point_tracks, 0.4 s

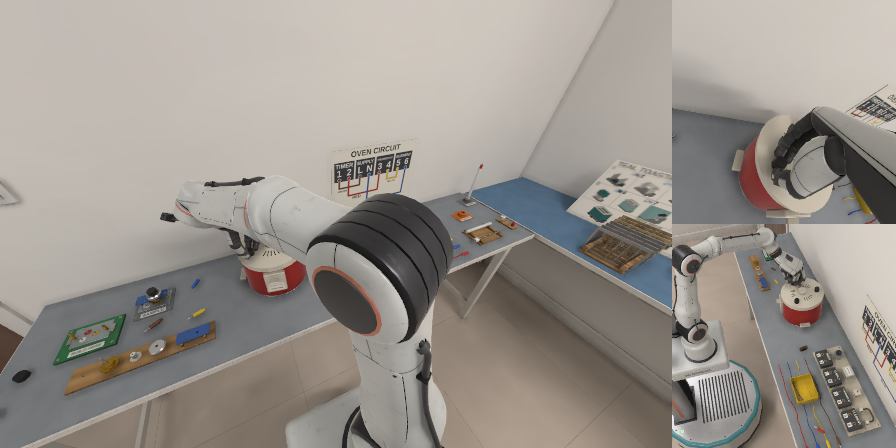R -280 82 720, -1 80 61, 12 -60 79, 18, tips 21 47 176, 33 87 177, 9 86 177, -14 61 80, -31 59 72. Camera 682, 0 -79 -61
0: (238.3, 218.3, 0.647)
1: (245.3, 252.6, 0.705)
2: (250.3, 244.5, 0.735)
3: (0.021, 0.047, 0.176)
4: (0.033, 0.087, 0.177)
5: (0.009, 0.086, 0.177)
6: (-0.014, 0.061, 0.080)
7: (-0.031, 0.059, 0.072)

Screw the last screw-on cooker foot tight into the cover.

0: (237.4, 217.8, 0.647)
1: (244.3, 249.7, 0.714)
2: (250.8, 246.1, 0.727)
3: (0.023, 0.060, 0.172)
4: (0.032, 0.081, 0.176)
5: (0.009, 0.079, 0.174)
6: (-0.015, 0.061, 0.080)
7: (-0.030, 0.059, 0.072)
